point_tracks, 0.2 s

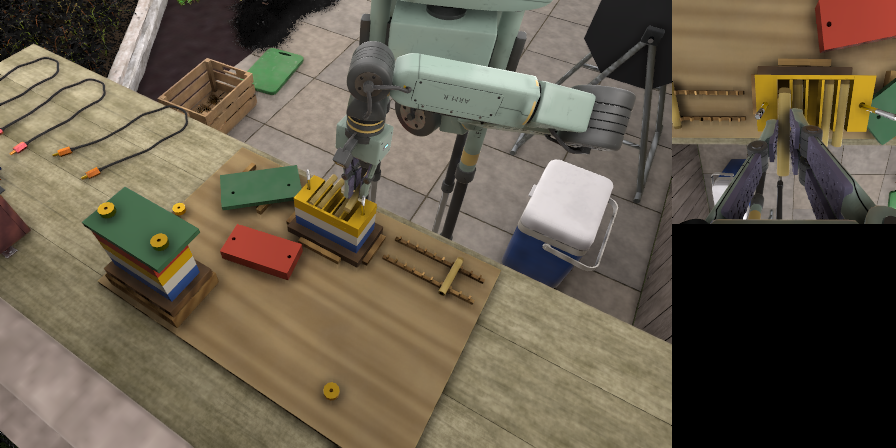R 43 -70 891, -4 65 76, -85 -42 31, 12. Base. Camera 824, 0 -61 -80
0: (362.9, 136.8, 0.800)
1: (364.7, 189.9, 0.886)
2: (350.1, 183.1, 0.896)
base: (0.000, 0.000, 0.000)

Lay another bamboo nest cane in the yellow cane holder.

0: (362.4, 140.2, 0.804)
1: (361.5, 191.4, 0.892)
2: (352.5, 187.2, 0.898)
